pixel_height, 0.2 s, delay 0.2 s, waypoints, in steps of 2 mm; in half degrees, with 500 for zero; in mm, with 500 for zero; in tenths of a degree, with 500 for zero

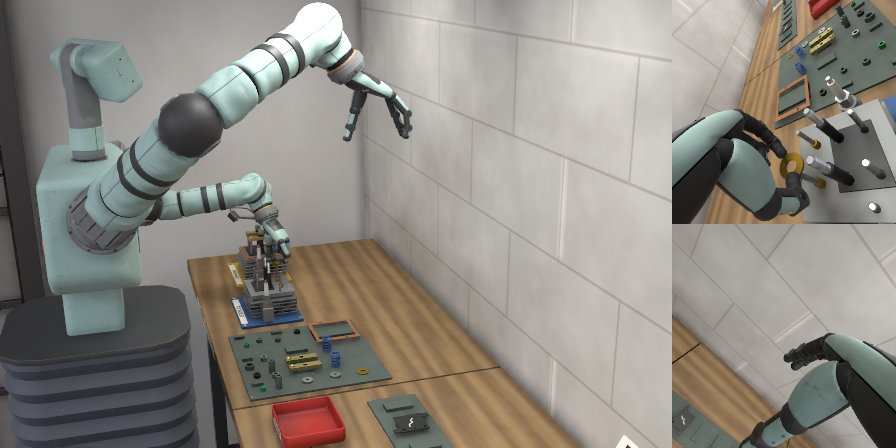R 60 291 1413, 0 100 0, 97 0 24, 81, tips 13 -10 103, 18 89 104, 3 90 105. L -170 755 2044, 0 100 0, -71 0 71, 11, tips 15 -22 91, 15 -54 92, 6 -38 53. Base. Camera 1756, -1 30 95, 100 3 0

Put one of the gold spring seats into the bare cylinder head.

R375133732500500500500 L277263499500500500489t500494497i501507497m500500501 B500500500
